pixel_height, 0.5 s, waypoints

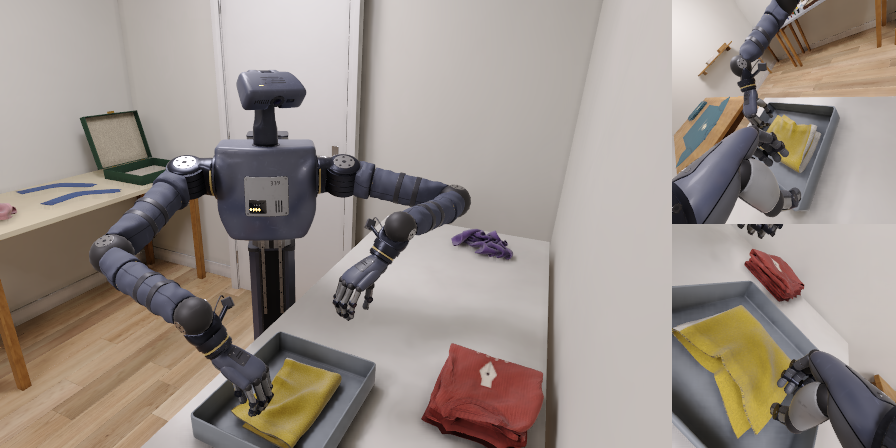R -164 673 711, 0 100 0, 97 0 -25, 21, tips 15 28 124, 21 65 125, 4 64 125, -12 64 122, -27 66 109. L 55 560 892, 0 100 0, 89 0 46, 46, tips 15 -16 124, 21 -77 125, 4 -78 125, -13 -78 122, -28 -80 110. Base. Camera 742, 1 36 93, 100 -2 0

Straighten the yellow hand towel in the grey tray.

R256357183500516500514t500493500i500507501m500508500r500508500l500509500 L354307182500500500499t500500500i500501500m500500500r500501500l500500500 B500500500
